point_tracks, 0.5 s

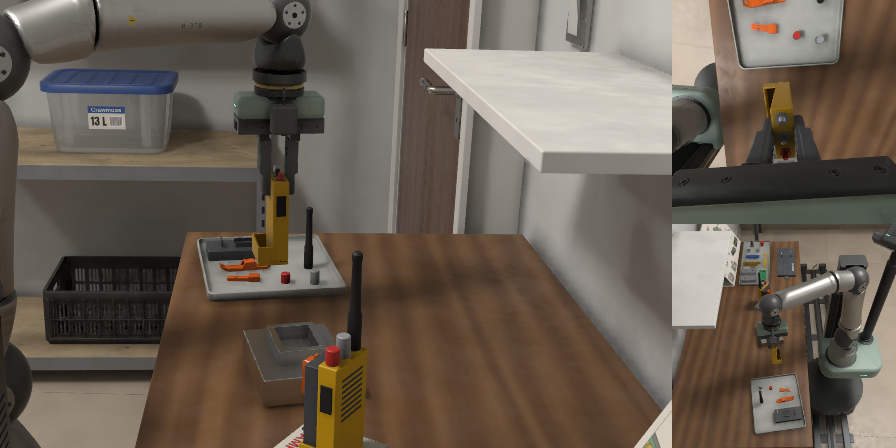R -77 -52 1244, -4 95 32, 97 -4 23, 20. Base. Camera 527, 3 -95 -31
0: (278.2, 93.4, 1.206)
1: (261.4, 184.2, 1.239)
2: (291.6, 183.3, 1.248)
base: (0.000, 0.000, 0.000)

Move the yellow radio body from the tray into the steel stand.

0: (306.1, 118.3, 1.078)
1: (294.9, 218.8, 1.113)
2: (311.4, 218.1, 1.118)
